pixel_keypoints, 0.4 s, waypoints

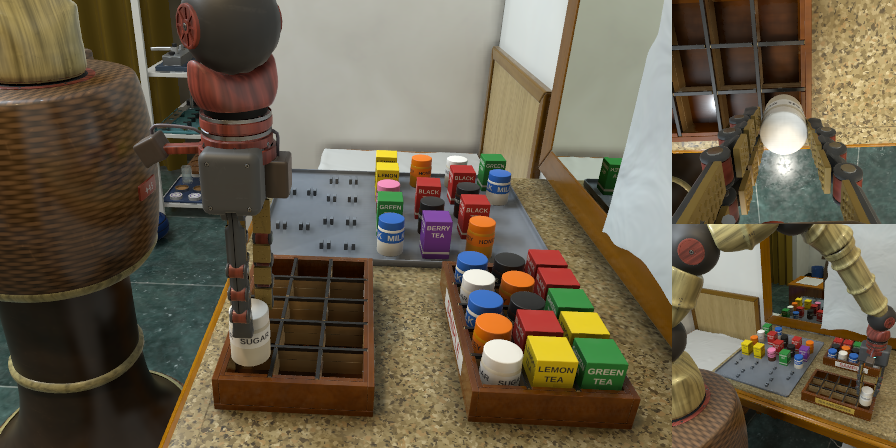R -92 83 603, -2 90 45, -5 44 -89, 39. Base. Camera 459, 2 -90 -44

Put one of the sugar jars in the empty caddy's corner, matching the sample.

R406463506417598502406644509 B500500500
